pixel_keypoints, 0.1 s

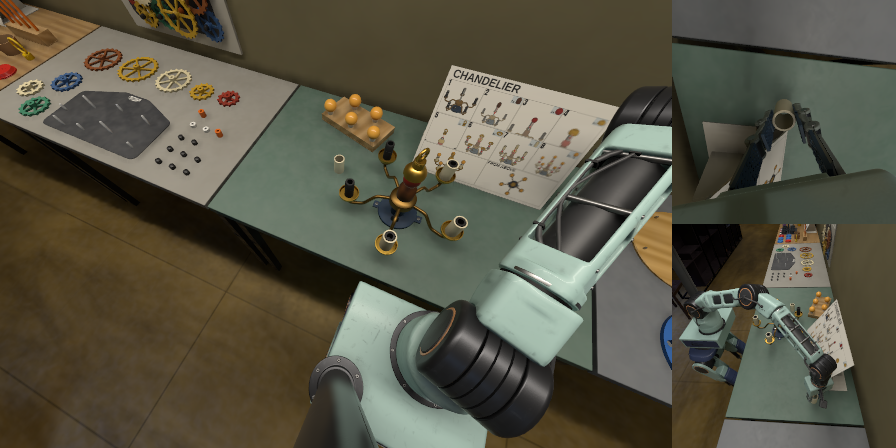R 702 -65 710, 0 44 90, -4 90 -44, 33. Base. Camera 683, 0 -44 -90

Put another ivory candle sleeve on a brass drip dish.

R800406434747439443756460447 B500500500
